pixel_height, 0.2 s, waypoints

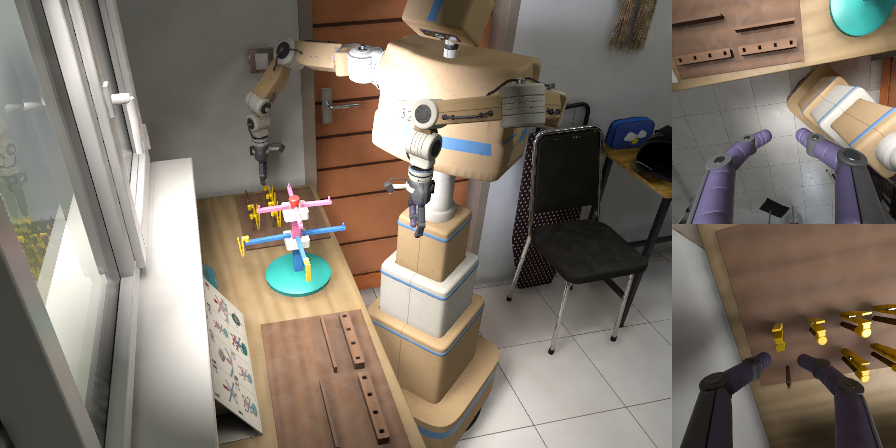R -277 1067 1857, 1 100 0, 2 0 -100, 30, tips 0 -23 146, 0 23 146. L 197 828 1190, -1 100 0, -11 0 99, 27, tips 0 22 146, 0 -22 147. Base. Camera 1177, 0 57 82, 100 1 0

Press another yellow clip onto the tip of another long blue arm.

R264178107499504501501t500499500 L415226350500500500501t500500500i500500500 B500500500
